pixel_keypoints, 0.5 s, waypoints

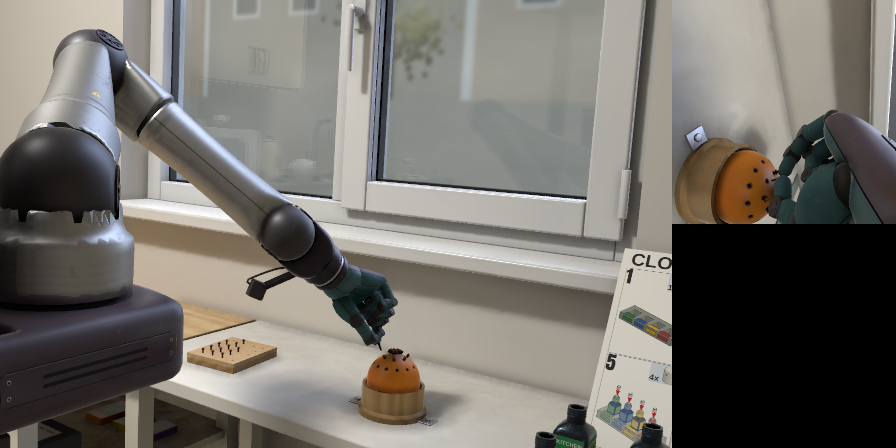R 69 181 1096, 55 83 -9, 32 -10 94, 0, tips 18 38 107, 20 53 108, 7 45 64, -10 42 57, -22 41 52. Base. Camera 410, 5 -99 -12

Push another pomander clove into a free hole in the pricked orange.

R501590498545690499548684499t500504498i500496497m500500500r501500500l500500500 B500500500
